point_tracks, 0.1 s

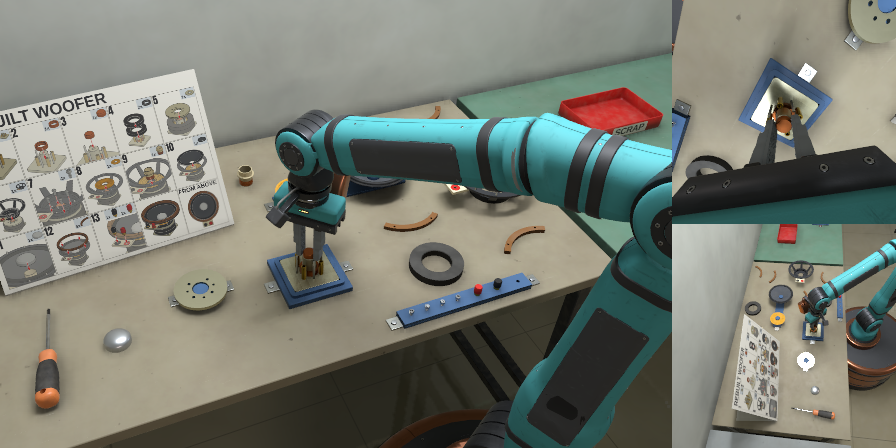R -46 45 1207, -3 75 66, -93 -27 26, 21. Camera 901, 3 -75 -66
0: (308.7, 195.1, 1.128)
1: (319.3, 252.1, 1.202)
2: (297.4, 245.4, 1.213)

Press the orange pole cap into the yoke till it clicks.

0: (308.5, 197.6, 1.132)
1: (313.6, 252.5, 1.209)
2: (303.0, 249.3, 1.214)
